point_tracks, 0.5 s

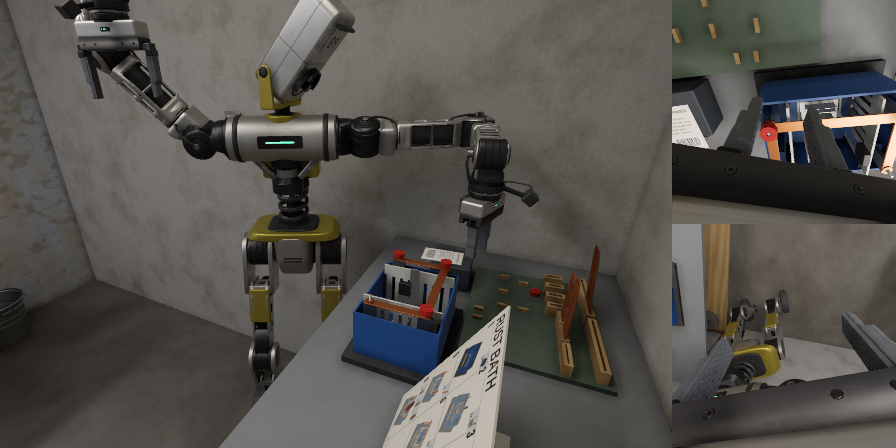R -409 -259 715, 2 92 39, -100 1 4, 110. L 309 54 803, 1 92 39, -70 29 -65, 42. Base. Camera 601, -2 -92 -39
0: (110.1, 21.0, 0.667)
1: (158.8, 90.1, 0.712)
2: (93.8, 91.3, 0.717)
10: (483.4, 195.8, 0.756)
11: (468.9, 252.4, 0.783)
12: (481.7, 243.1, 0.823)
base: (0.000, 0.000, 0.000)

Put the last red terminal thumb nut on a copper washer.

0: (110.1, 21.0, 0.667)
1: (158.7, 90.2, 0.712)
2: (93.7, 91.4, 0.717)
10: (515.3, 198.1, 0.828)
11: (503.2, 250.4, 0.852)
12: (509.0, 240.7, 0.898)
